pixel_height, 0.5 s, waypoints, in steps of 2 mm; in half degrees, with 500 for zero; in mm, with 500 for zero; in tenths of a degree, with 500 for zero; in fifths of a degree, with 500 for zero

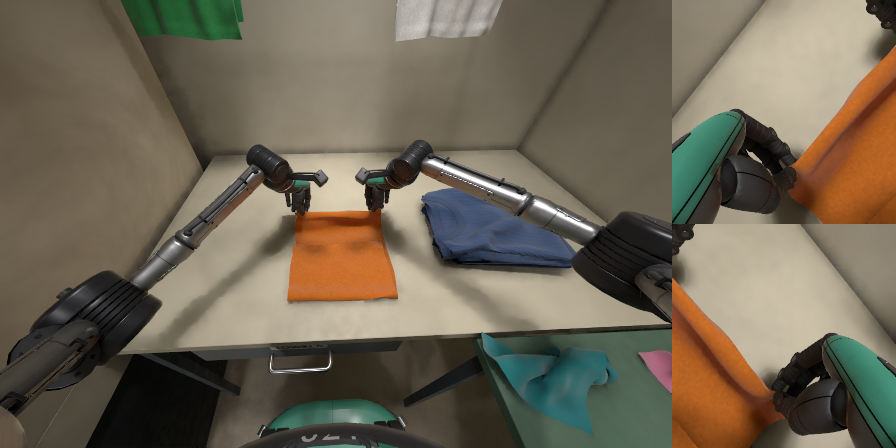R 113 435 482, 3 100 -8, -33 8 94, 0, tips 16 48 121, 21 61 126, 3 56 125, -13 53 122, -27 54 109. L -96 435 467, -2 100 -8, -25 -9 -97, 0, tips 17 -47 120, 21 -62 126, 4 -57 124, -13 -54 122, -27 -56 109. Base. Head -3 41. Camera 1344, 0 72 70, 100 0 0

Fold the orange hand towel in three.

R378215468512500504500t503520489i499480492m501493497r500500500l500500500 L298218468513500496500t501480489i499520493m501505497r500500500l500500500 B500500500
